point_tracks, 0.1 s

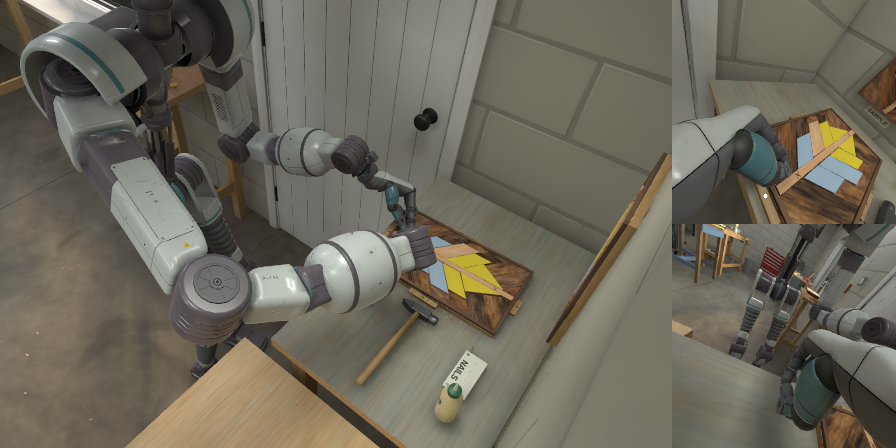R 38 133 1237, -14 65 75, -68 -61 41, 0, tips 24 48 133, 28 65 135, 9 55 85. L 196 4 1376, 22 97 -10, -85 14 -50, 0, tips 21 -50 153, 25 -67 155, 8 -54 91. Base. Camera 1897, 3 -69 -73
0: (358.7, 246.9, 1.147)
1: (353.1, 279.0, 1.233)
2: (347.6, 273.7, 1.241)
3: (0.024, 0.048, 0.133)
4: (0.028, 0.065, 0.135)
5: (0.009, 0.055, 0.085)
10: (395.7, 182.9, 1.388)
11: (402.9, 225.0, 1.371)
12: (408.6, 224.0, 1.381)
13: (0.021, -0.050, 0.153)
14: (0.025, -0.067, 0.155)
15: (0.008, -0.054, 0.091)
base: (0.000, 0.000, 0.000)

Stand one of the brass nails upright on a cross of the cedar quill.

0: (363.7, 242.0, 1.148)
1: (355.9, 275.3, 1.231)
2: (351.1, 269.3, 1.241)
3: (0.024, 0.050, 0.132)
4: (0.029, 0.063, 0.133)
10: (395.7, 182.9, 1.388)
11: (402.9, 225.0, 1.371)
12: (408.5, 224.0, 1.381)
13: (0.021, -0.051, 0.153)
14: (0.026, -0.063, 0.155)
